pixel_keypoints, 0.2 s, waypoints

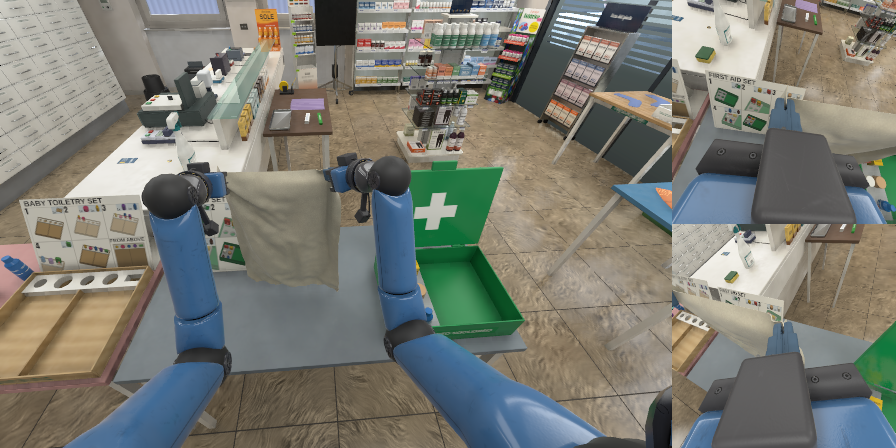R -15 -124 674, -50 -18 85, 83 -37 41, 3. L -287 -109 657, -7 -29 96, 100 -6 6, 2. Base. Camera 1649, 0 -73 -68

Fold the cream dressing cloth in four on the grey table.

R523427507489427498499421504 L363445504387432502380432502 B500500500
